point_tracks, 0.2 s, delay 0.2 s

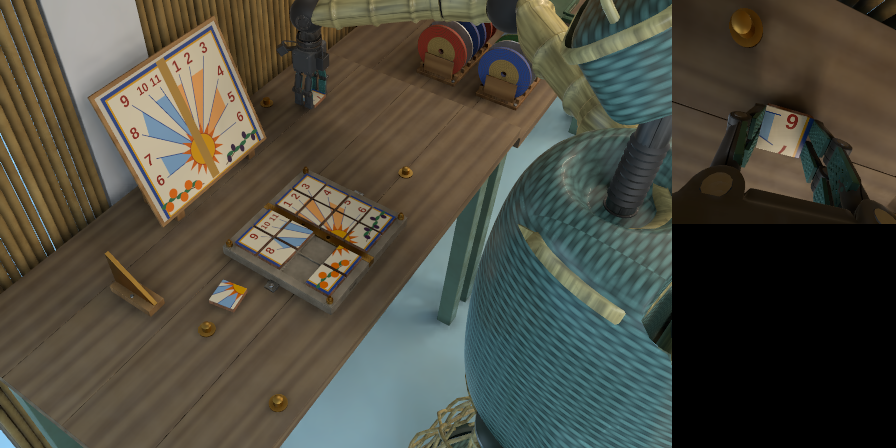R -65 -342 1755, 0 67 74, 51 -64 58, 56. Base. Camera 1095, 0 -67 -74
0: (308.6, 53.2, 1.666)
1: (302.4, 100.3, 1.733)
2: (317.6, 85.0, 1.777)
base: (0.000, 0.000, 0.000)

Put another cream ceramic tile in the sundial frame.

0: (307.3, 48.5, 1.599)
1: (304.3, 98.2, 1.664)
2: (312.9, 81.2, 1.712)
